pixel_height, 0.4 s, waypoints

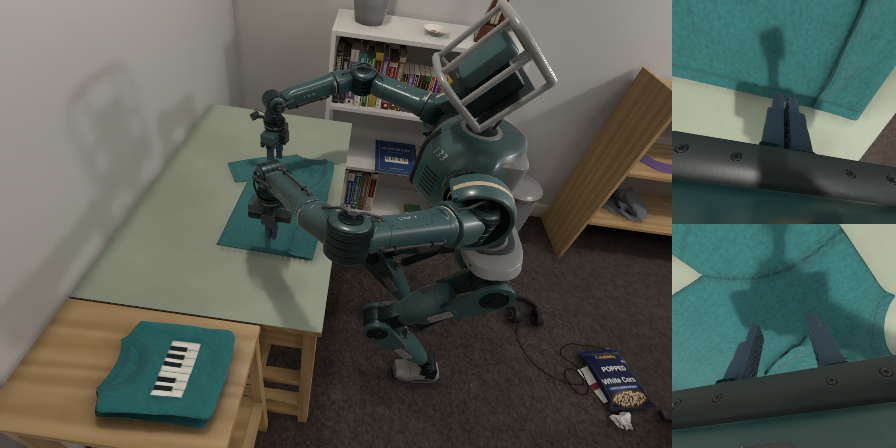R -138 761 1058, 0 100 -1, 36 1 93, 48. L -107 763 709, -1 100 0, 99 1 -11, 3. Base. Camera 826, 7 71 71, 100 -9 0

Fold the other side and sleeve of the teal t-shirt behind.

R275158064500499500500 L271233061500500500504 B546500500
